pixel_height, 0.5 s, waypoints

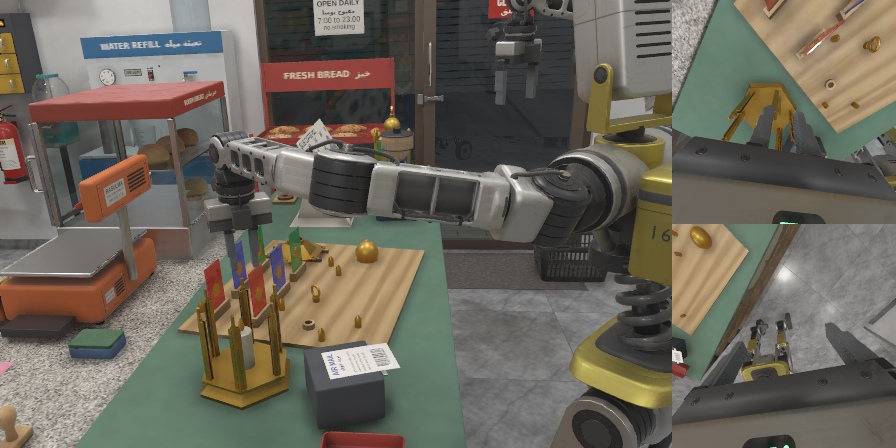R 402 187 1311, 0 100 0, 76 0 65, 110. L -189 411 952, 0 100 0, 95 0 33, 28. Base. Camera 603, -2 34 94, 100 5 0

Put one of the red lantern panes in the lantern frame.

R515095416 L254254159500572500500 B500500500
